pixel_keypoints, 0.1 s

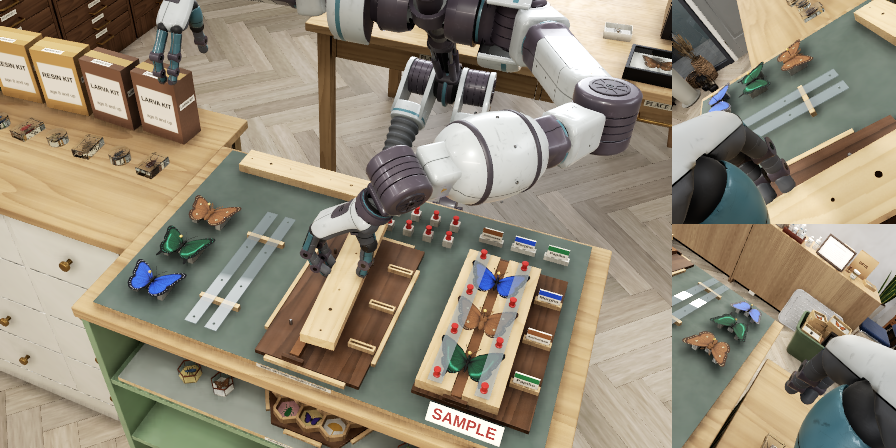R -327 -356 1520, 0 74 67, -38 62 -69, 119, tips 21 -14 152, 30 130 154, 6 130 155. L 18 75 1255, 11 76 64, 95 11 -30, 43, tips 20 -30 153, 34 -93 155, 9 -93 154. Base. Camera 988, 0 -74 -67

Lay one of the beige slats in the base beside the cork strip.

R342178500t500500500i500500500 L506496494526577494501569493t505470491i499512498m499512497 B500500500
